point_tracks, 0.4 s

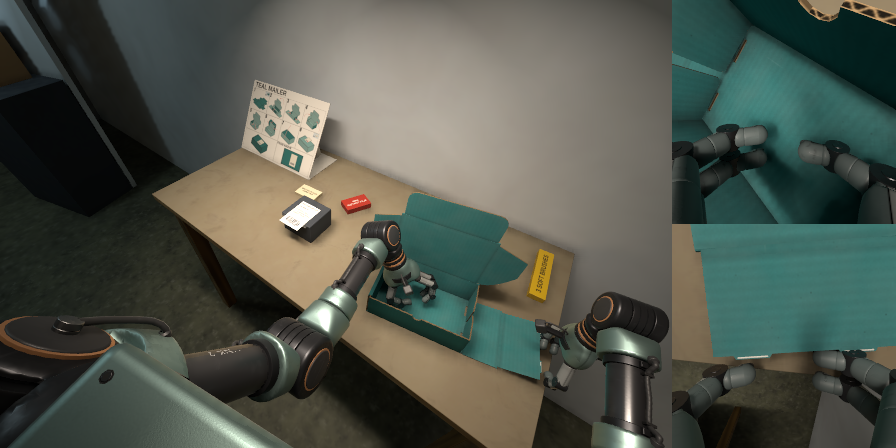R 479 318 645, -4 68 73, 46 -64 62, 48, tips 0 -33 129, 12 32 131, -12 32 131. L 215 207 749, 48 77 42, -88 42 23, 25, tips 0 20 127, 12 -22 130, -12 -22 131. Base. Camera 694, 0 -71 -71
0: (580.2, 342.5, 0.557)
1: (544.9, 376.5, 0.624)
2: (544.9, 348.6, 0.666)
3: (0.000, -0.033, 0.129)
4: (0.012, 0.032, 0.131)
5: (-0.012, 0.032, 0.131)
10: (398.8, 269.3, 0.698)
11: (408.2, 304.0, 0.754)
12: (424.3, 297.9, 0.744)
13: (0.000, 0.020, 0.127)
14: (0.012, -0.022, 0.130)
15: (-0.012, -0.022, 0.131)
base: (0.000, 0.000, 0.000)

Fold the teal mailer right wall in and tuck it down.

0: (592.3, 361.2, 0.533)
1: (533.3, 367.3, 0.633)
2: (543.7, 341.2, 0.657)
3: (0.000, -0.033, 0.130)
10: (395.8, 275.1, 0.716)
11: (405.4, 309.3, 0.770)
12: (424.3, 301.8, 0.756)
13: (0.000, 0.030, 0.132)
15: (-0.012, -0.022, 0.130)
